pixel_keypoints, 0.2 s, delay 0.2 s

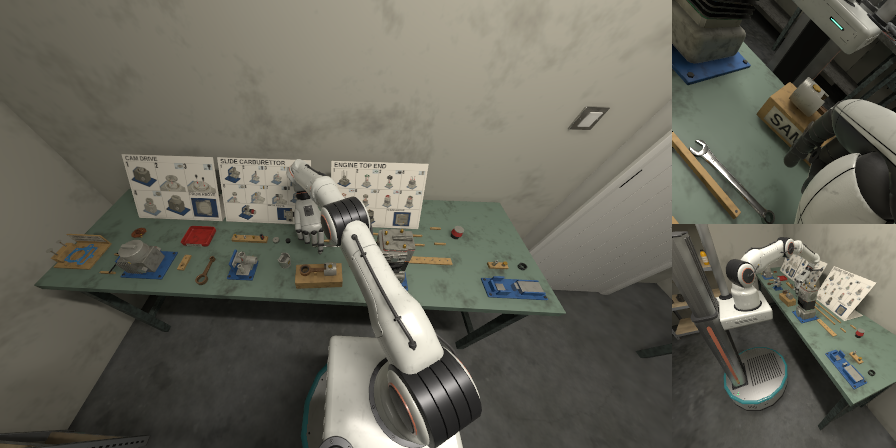R -82 67 970, 1 67 74, 25 72 -65, 60, tips 22 13 177, 22 127 178, 9 62 106, -14 57 94, -31 56 84. Base. Head 3 49. Camera 1632, 0 -65 -76

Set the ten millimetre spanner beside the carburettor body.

R477494501478514494481530509t500514486i500480489m500500500r500500500l500500500 B500500500 E501500
